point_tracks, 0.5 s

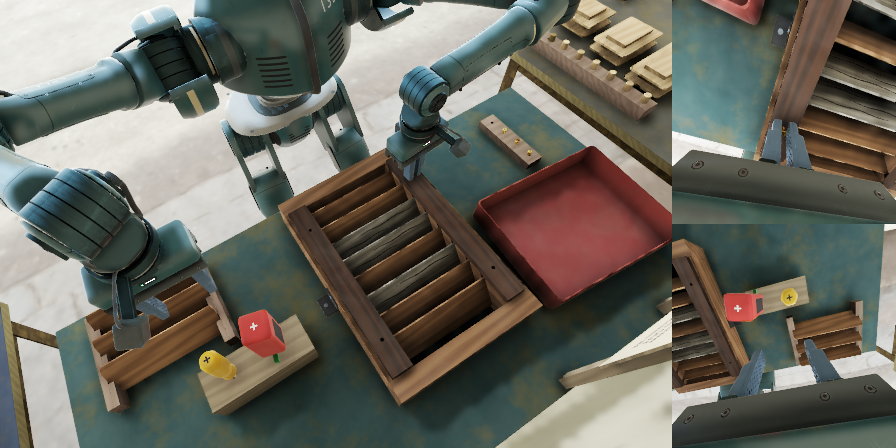R -197 94 504, 8 49 87, -86 48 -19, 56. L 156 -108 794, 8 49 87, -81 54 -23, 9. Base. Camera 743, -8 -49 -87
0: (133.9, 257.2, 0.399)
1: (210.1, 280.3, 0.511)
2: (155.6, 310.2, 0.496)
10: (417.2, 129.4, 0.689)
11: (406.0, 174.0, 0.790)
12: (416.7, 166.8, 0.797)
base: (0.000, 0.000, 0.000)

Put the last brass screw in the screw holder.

0: (133.8, 257.4, 0.399)
1: (210.0, 280.4, 0.511)
2: (155.6, 310.4, 0.497)
10: (418.3, 122.1, 0.673)
11: (408.4, 167.4, 0.775)
12: (416.0, 162.3, 0.780)
